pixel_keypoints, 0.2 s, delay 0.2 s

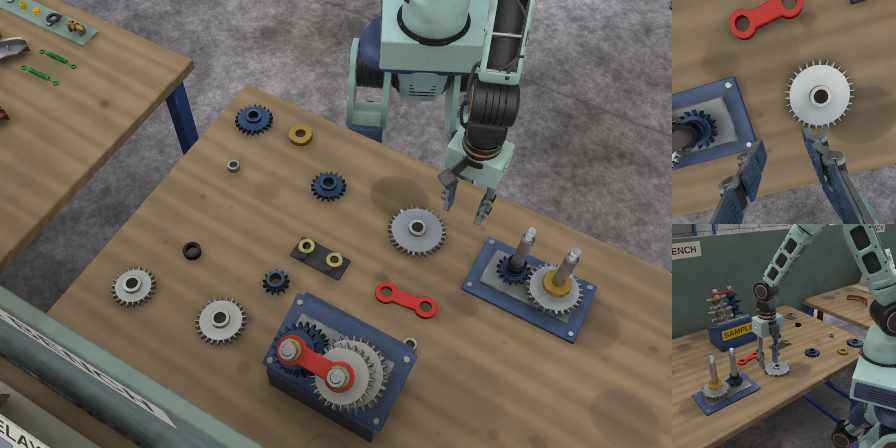R 237 -31 1232, 1 53 85, -86 -43 28, 50. Base. Camera 1131, 0 -52 -85

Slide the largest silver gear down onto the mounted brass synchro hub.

R596425518606493517573470516 B500500500
